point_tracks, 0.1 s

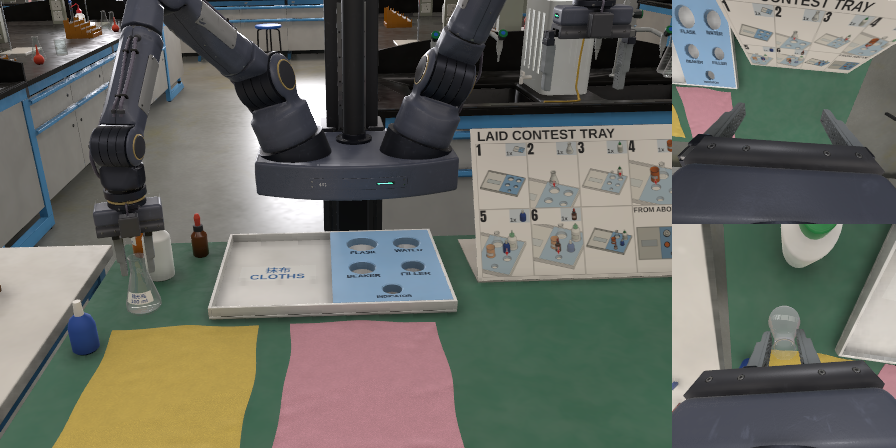R -355 76 1123, 2 91 41, 96 -13 25, 35. L 410 -236 1043, 2 91 41, 100 -2 1, 110. Base. Camera 1404, -2 -91 -41
0: (126.5, 203.3, 1.073)
1: (120.6, 267.6, 1.116)
2: (152.6, 263.1, 1.129)
10: (592.5, 5.0, 0.994)
11: (620.5, 80.3, 1.044)
12: (542.7, 82.0, 1.042)
base: (0.000, 0.000, 0.000)

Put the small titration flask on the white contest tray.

0: (126.6, 203.2, 1.073)
1: (121.7, 267.4, 1.116)
2: (151.9, 263.1, 1.129)
10: (592.5, 5.0, 0.994)
11: (620.6, 80.3, 1.044)
12: (542.7, 82.1, 1.042)
